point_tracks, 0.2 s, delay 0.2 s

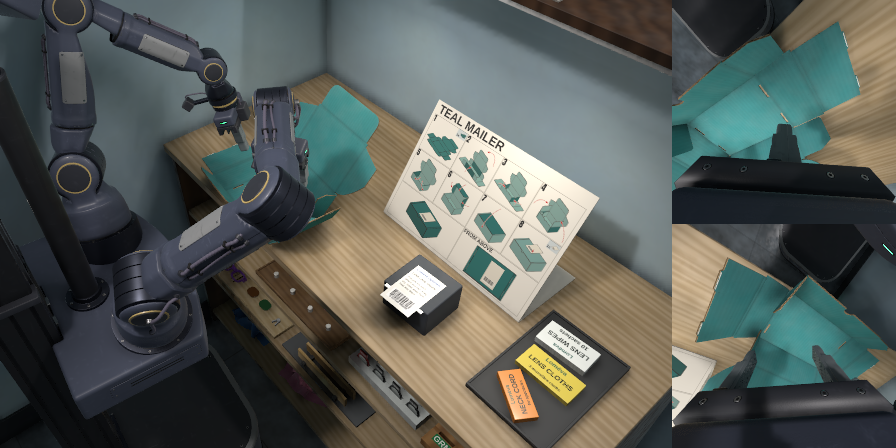R -114 -100 1359, 2 57 82, -96 -22 18, 80. L -231 -197 1534, 24 72 66, 7 -69 72, 0. Base. Camera 1043, -1 -71 -71
0: (278.1, 140.9, 1.260)
1: (304.9, 182.4, 1.350)
2: (262.4, 173.1, 1.368)
10: (225.3, 103.8, 1.456)
11: (243.2, 141.9, 1.542)
12: (241.8, 146.7, 1.527)
base: (0.000, 0.000, 0.000)

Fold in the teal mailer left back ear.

0: (271.1, 147.8, 1.340)
1: (295.3, 199.1, 1.400)
2: (258.9, 176.2, 1.457)
10: (219.9, 87.1, 1.533)
11: (243.3, 126.8, 1.597)
12: (238.7, 130.8, 1.585)
